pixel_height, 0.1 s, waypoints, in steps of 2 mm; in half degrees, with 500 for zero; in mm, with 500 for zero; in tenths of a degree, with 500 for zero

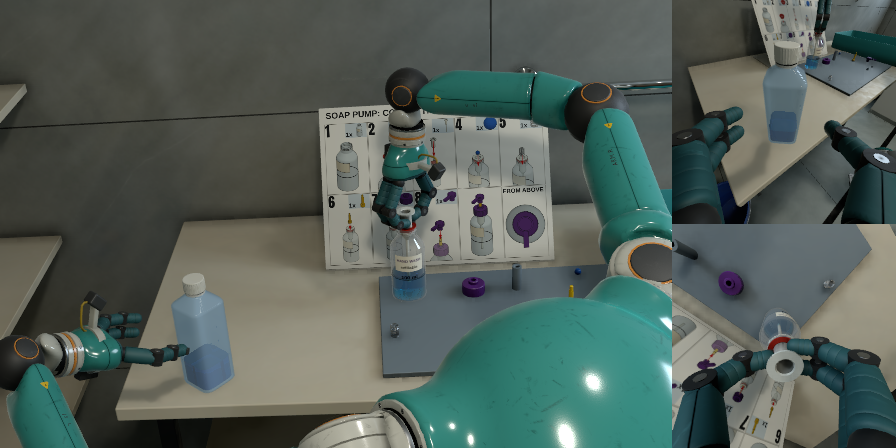R 57 818 1486, -6 100 -8, -74 -10 -67, 10, tips 0 -17 129, 12 11 131, -12 11 131. L -332 837 1223, 60 37 71, 76 1 -65, 90, tips 0 54 145, 12 -53 147, -12 -53 146. Base. Camera 1768, -4 48 88, 100 7 0

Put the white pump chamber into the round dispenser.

R405223476500500500506t500496500i500503500m500503500 L154337465500500500502t500501500i500500500m500499500 B500500500
